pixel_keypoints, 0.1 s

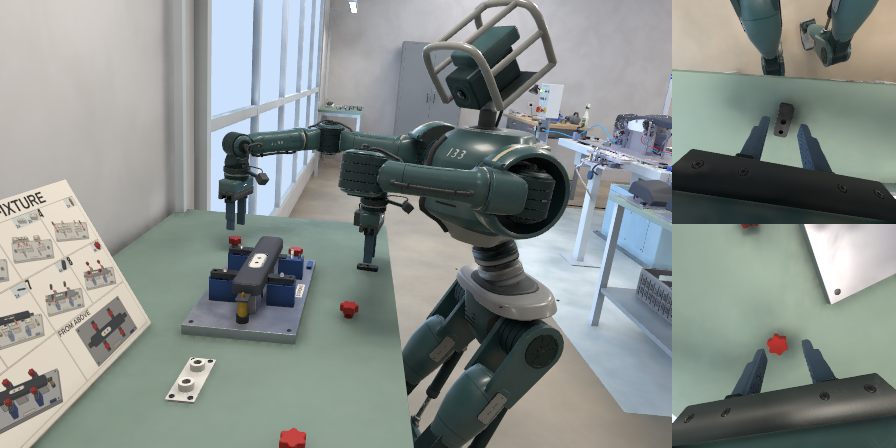R -268 -4 1424, -7 96 27, -29 24 -93, 49. L 85 80 1355, -7 96 27, -22 25 -94, 40. Base. Camera 482, 7 -96 -28

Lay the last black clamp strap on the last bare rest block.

R401438512406498512393508513 L536477500530551500534540500 B500500500
